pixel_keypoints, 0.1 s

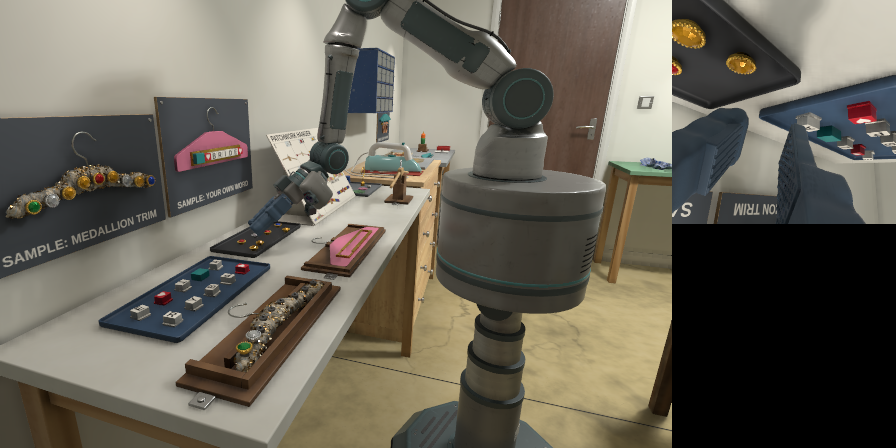R -186 10 939, -68 71 -20, 39 12 -91, 26. Base. Camera 350, 0 -96 -29

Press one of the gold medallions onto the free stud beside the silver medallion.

R456456545420504551423508552 B500500500
